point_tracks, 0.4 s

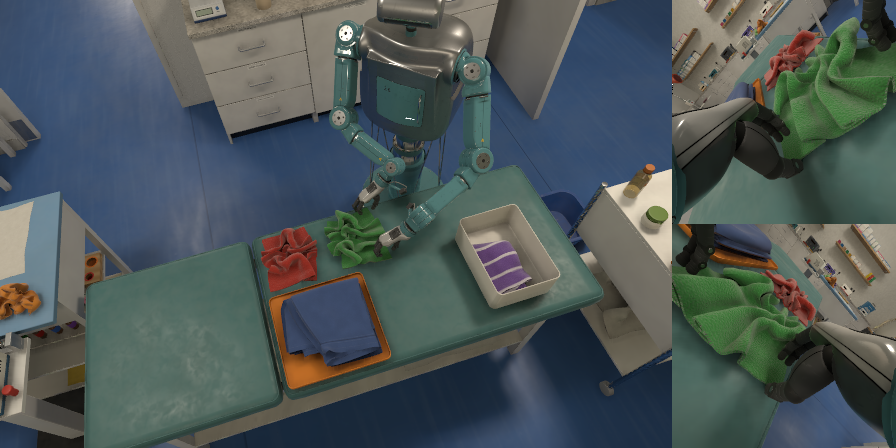R 124 -59 1846, -3 57 82, -92 31 -25, 42, tips 15 19 124, 21 75 125, 4 75 125. L 192 98 1740, -2 57 82, 94 -26 21, 42, tips 15 -18 124, 21 -75 125, 4 -75 125. Base. Camera 2253, -7 -54 -84
0: (368.4, 189.5, 1.748)
1: (372.6, 206.0, 1.854)
2: (358.9, 210.7, 1.839)
3: (0.015, 0.019, 0.124)
4: (0.021, 0.075, 0.125)
5: (0.004, 0.075, 0.125)
10: (389.5, 231.4, 1.641)
11: (393.1, 246.7, 1.746)
12: (378.1, 251.1, 1.733)
13: (0.015, -0.018, 0.124)
14: (0.021, -0.075, 0.125)
15: (0.004, -0.075, 0.125)
base: (0.000, 0.000, 0.000)

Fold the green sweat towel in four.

0: (368.3, 190.5, 1.755)
1: (372.5, 206.9, 1.861)
2: (358.9, 211.6, 1.846)
3: (0.015, 0.018, 0.124)
10: (389.6, 232.8, 1.648)
11: (393.1, 248.0, 1.753)
12: (378.2, 252.3, 1.740)
